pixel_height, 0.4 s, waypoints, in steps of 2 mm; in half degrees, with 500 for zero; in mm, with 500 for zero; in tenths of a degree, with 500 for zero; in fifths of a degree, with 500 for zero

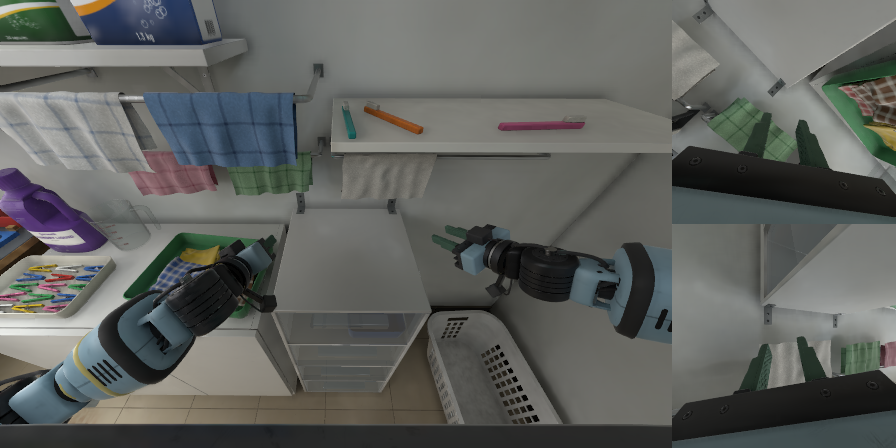R 268 398 389, -40 41 82, -84 21 -51, 35. L -168 391 350, 11 42 90, -84 52 -14, 34. Base. Head 0 43. Camera 1398, 0 68 73, 100 0 0

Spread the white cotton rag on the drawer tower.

R446222504504481518500 L287230506528542522500 B500500500 E499500
